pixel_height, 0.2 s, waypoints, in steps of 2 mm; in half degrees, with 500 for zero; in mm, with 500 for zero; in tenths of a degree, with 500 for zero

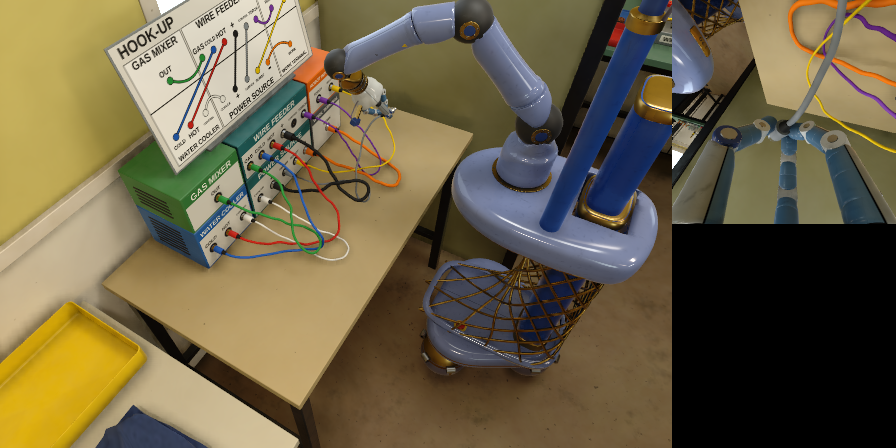R 107 850 1140, 50 81 31, -52 0 85, 9, tips 0 -17 149, 6 9 146, -4 9 145. Base. Camera 1911, -3 76 64, 100 4 0

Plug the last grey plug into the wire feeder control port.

R378112528500542500531t500538474i466476465m531475466 B500500500
